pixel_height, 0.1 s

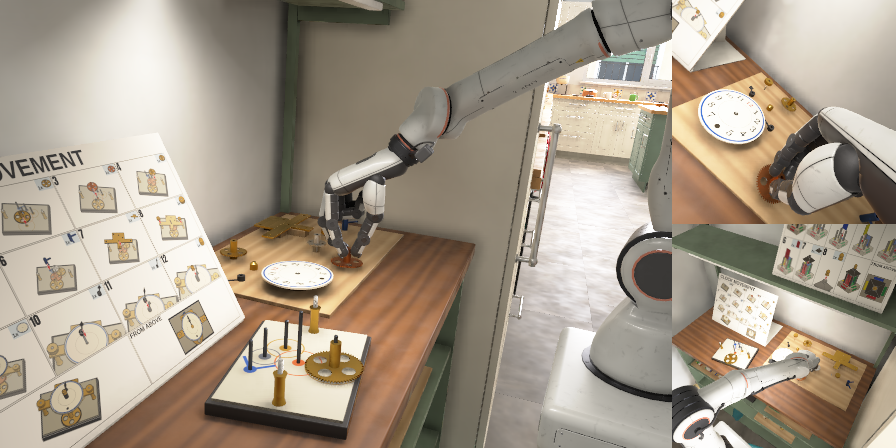R 49 340 995, -1 100 0, -98 -1 19, 3, tips 22 53 177, 34 76 178, 9 80 178, -14 58 88, -31 57 80. Camera 390, 2 29 96, 100 -7 0

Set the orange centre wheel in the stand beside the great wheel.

R349240059500500500497t500503499i499498499m500497499r500500500l500500500
